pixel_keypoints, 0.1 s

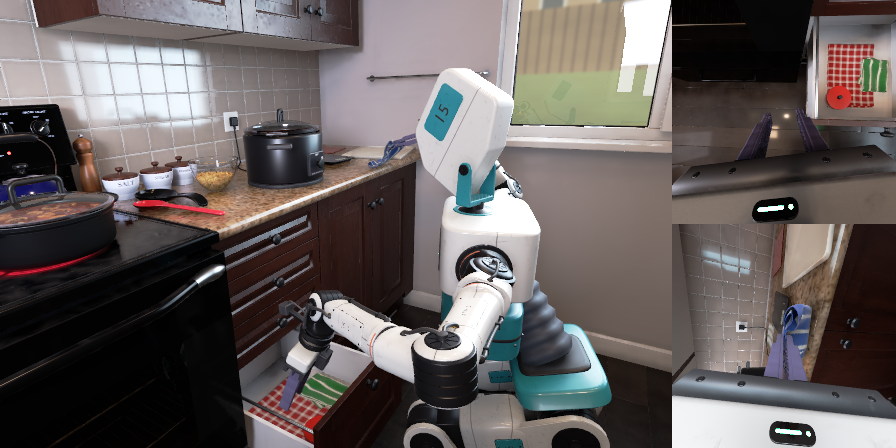R 247 -323 1684, -79 15 59, 28 95 14, 4. L -98 381 934, -31 85 43, 40 -29 87, 45. Base. Camera 1226, -3 -95 -31

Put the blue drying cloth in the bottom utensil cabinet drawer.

R590363494562373495563377494 L470696500 B500500500
